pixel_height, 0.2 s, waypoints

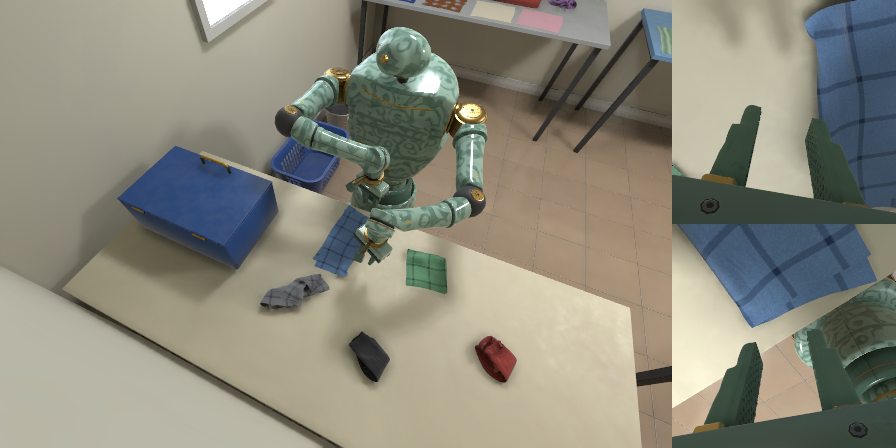R 134 874 683, 4 100 -3, -68 4 73, 35. L 110 877 468, -10 99 6, -64 -11 76, 35. Base. Camera 960, 1 83 56, 100 -1 0

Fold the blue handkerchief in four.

R355200088498522492500 L366254086497533502500 B500500500
